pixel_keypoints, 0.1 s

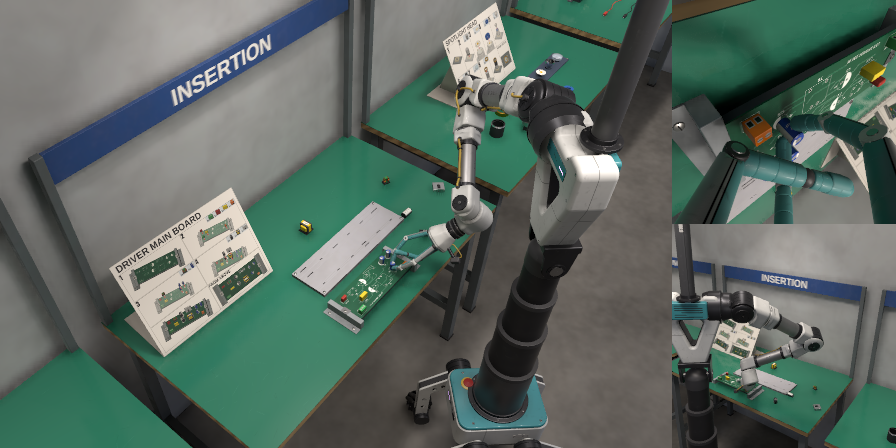R 185 126 1931, -76 52 40, -63 -43 -64, 40, tips 0 53 154, 11 7 201, -12 6 201. Base. Camera 1513, 0 -70 -71

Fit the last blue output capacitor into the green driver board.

R590531501562565499554556504t500500500i487499496m513499496
